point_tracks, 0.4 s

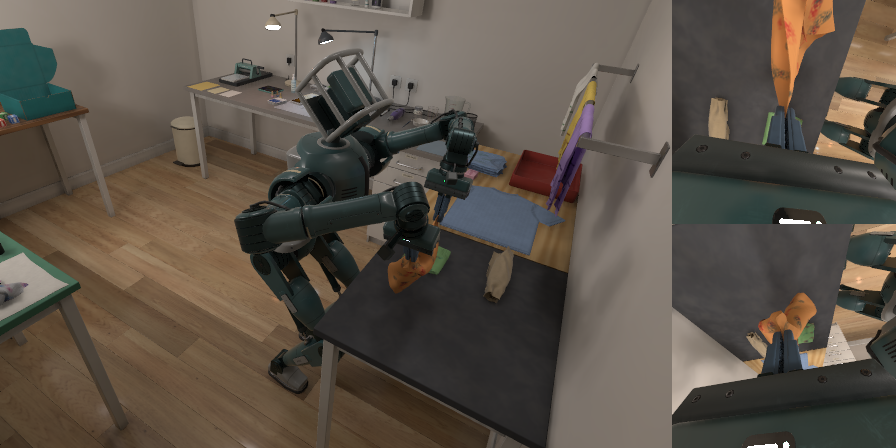R 176 73 908, 17 55 82, -86 -32 39, 3. L 279 -20 1060, -16 90 41, -85 -33 40, 2. Base. Camera 1592, 6 -82 -57
0: (410.0, 226.3, 0.810)
1: (415.3, 256.1, 0.903)
2: (406.1, 252.6, 0.912)
10: (450.0, 173.9, 1.011)
11: (433.6, 214.4, 1.065)
12: (441.4, 217.1, 1.056)
base: (0.000, 0.000, 0.000)

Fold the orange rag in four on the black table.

0: (409.1, 229.5, 0.812)
1: (415.8, 256.8, 0.908)
2: (405.7, 253.0, 0.918)
10: (450.4, 171.6, 1.008)
11: (434.4, 212.3, 1.063)
12: (441.5, 214.7, 1.055)
